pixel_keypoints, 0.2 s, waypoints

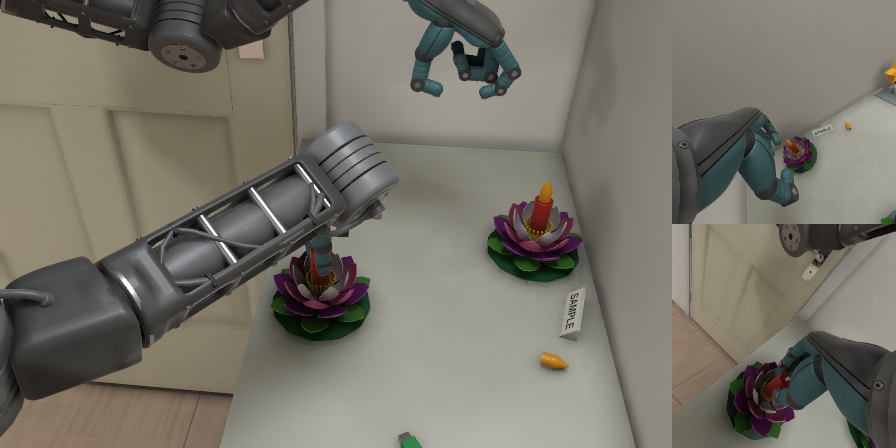R -18 38 830, 0 77 64, -13 -64 76, 16, tips 15 31 124, 24 62 125, 7 62 125, -10 40 60. L 143 -144 800, -1 80 60, -99 -7 8, 25, tips 16 -19 107, 16 -75 107, 6 -43 74, -10 -40 66. Base. Camera 647, 0 -77 -64

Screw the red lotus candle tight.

R483432505483561510485543497t501516495i498492498m500492497r500501498 L634159500600312500643315500t500499500i500500500m500500500r500500499
